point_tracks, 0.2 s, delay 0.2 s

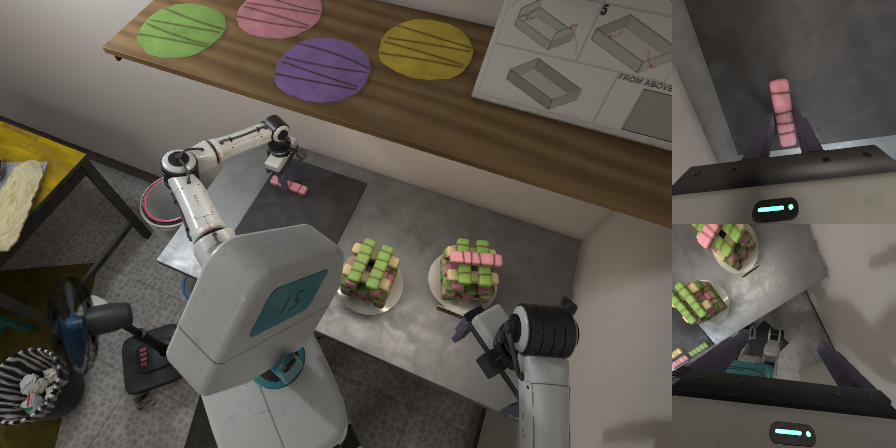R 258 259 724, 3 50 86, 45 76 -46, 128. L -163 -143 1407, 4 51 86, -42 79 -45, 36. Base. Camera 1175, -3 -50 -86
0: (504.4, 355.0, 0.621)
1: (457.2, 333.0, 0.758)
2: (509.3, 411.5, 0.690)
10: (282.1, 158.5, 1.304)
11: (283.3, 187.3, 1.394)
12: (291.0, 175.0, 1.419)
base: (0.000, 0.000, 0.000)

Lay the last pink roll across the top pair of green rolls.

0: (504.4, 355.1, 0.620)
1: (457.2, 333.1, 0.758)
2: (509.3, 411.7, 0.690)
10: (282.9, 161.5, 1.316)
11: (284.4, 189.2, 1.408)
12: (291.3, 178.1, 1.431)
